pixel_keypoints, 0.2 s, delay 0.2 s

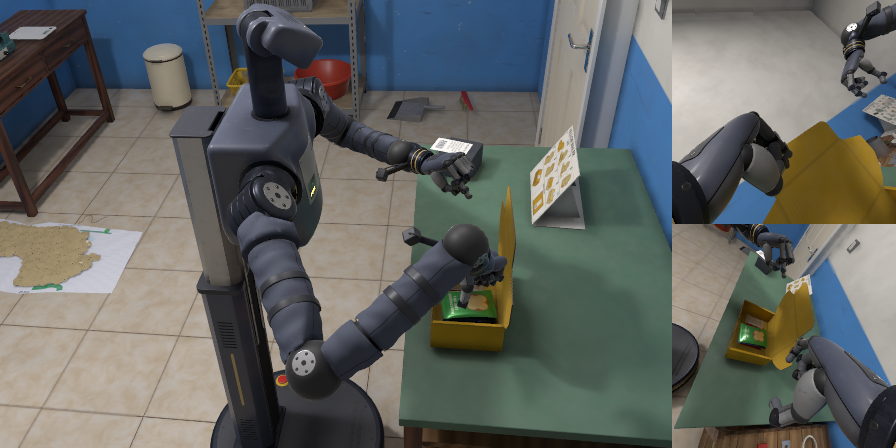R 254 128 1258, 6 79 60, 47 -55 68, 40, tips 15 9 115, 15 84 117, 6 43 74, -10 40 66, -21 39 60. L 298 -67 1514, 61 76 -24, -26 47 84, 0, tips 21 -44 80, 17 -48 124, 7 -43 74, -10 -40 66, -22 -39 60. Base. Camera 1987, -6 -80 -60

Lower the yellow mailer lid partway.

R637526500627614501637588498t500500500i500499499m500500499r500500500l500500500 L592395496631448488633439489t500501500i500499500m500500500r500500500l500501500 B500500500
